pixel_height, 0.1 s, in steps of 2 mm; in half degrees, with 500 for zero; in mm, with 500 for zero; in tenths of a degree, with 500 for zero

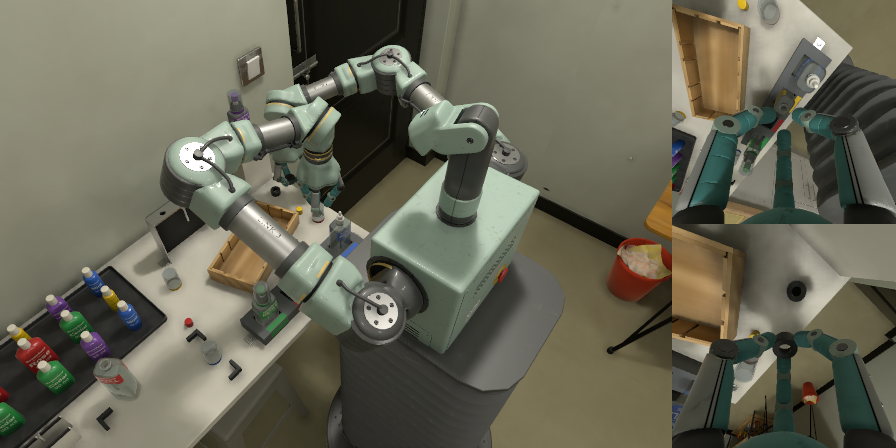R -145 974 985, 0 100 0, 56 0 83, 22, tips 0 -18 146, 18 10 146, -16 9 146. L -54 847 769, -3 100 -1, 92 3 38, 23, tips 0 19 146, 17 -10 147, -17 -10 147. Base. Camera 1958, -1 77 64, 100 2 0

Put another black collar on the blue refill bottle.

R295175511500458499485t500512495i486491492m516491492 L293211557500500499501t500500500i500500500m500500500 B500500500
